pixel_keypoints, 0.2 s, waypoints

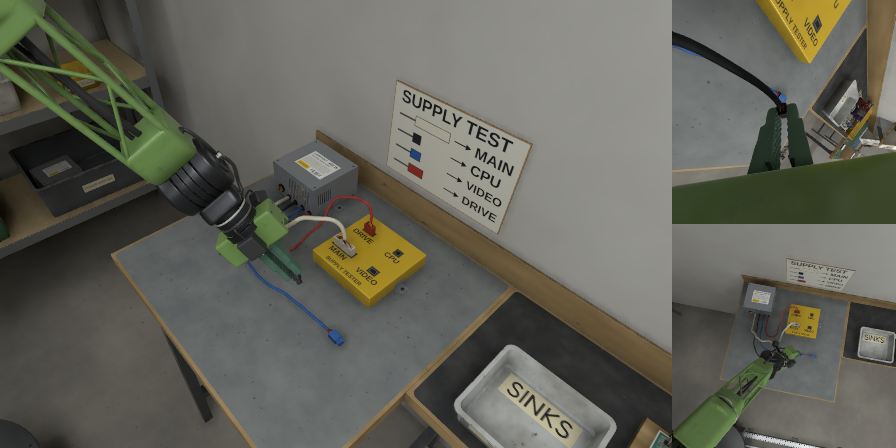R -70 90 786, 59 66 47, 80 -54 -25, 10. Base. Camera 727, 2 -72 -69

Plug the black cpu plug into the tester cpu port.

R458490512498543536506539532 B500500500
